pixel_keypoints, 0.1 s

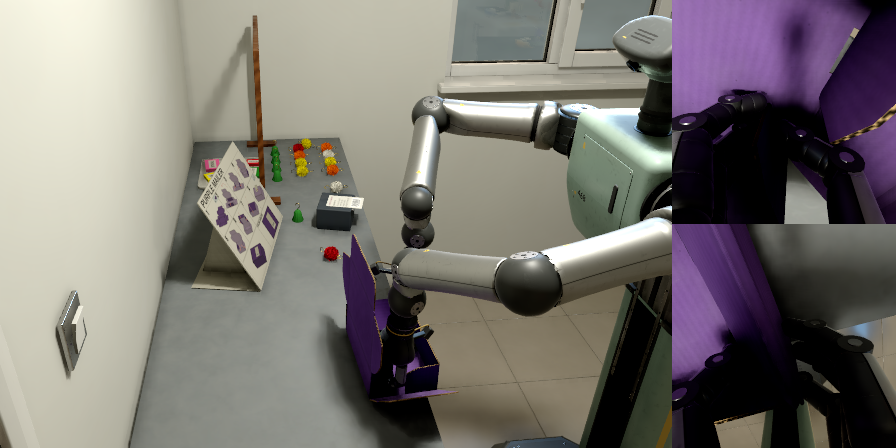R 164 222 1535, -11 86 50, 8 -49 87, 42, tips 0 -46 147, 23 7 146, 0 14 145, -23 -6 134. L 114 349 1345, -12 86 50, 46 49 -74, 0, tips 0 -1 141, 23 -23 145, 0 -16 146, -23 -20 146. Base. Camera 981, 1 -87 -49

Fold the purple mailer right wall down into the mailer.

R571573498563640503563622494t500503499i500498500m500498500r500496498 L561682505554749503549741503t500492496i500504502m500517494r500501500 B500500500
